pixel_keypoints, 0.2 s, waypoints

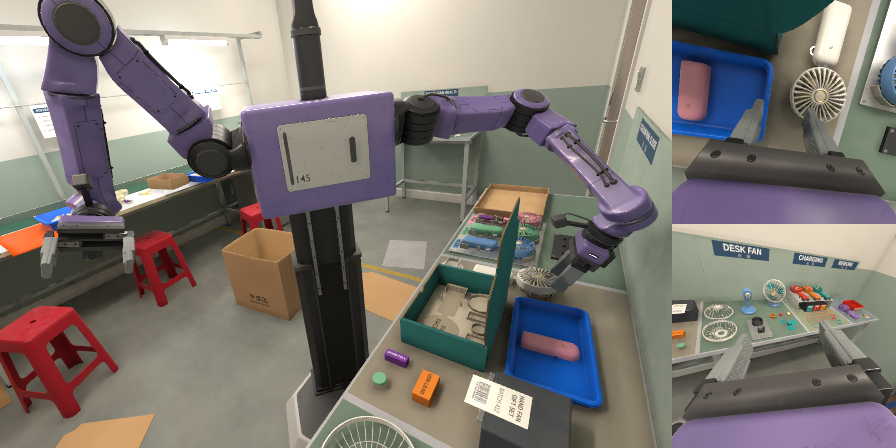R -397 66 521, 49 50 -71, -81 -2 -58, 94. L 535 130 772, -26 77 58, 50 -41 76, 56. Base. Camera 574, -11 -90 -41

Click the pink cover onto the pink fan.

R258503500 L760546425721590434722618429 B500500500
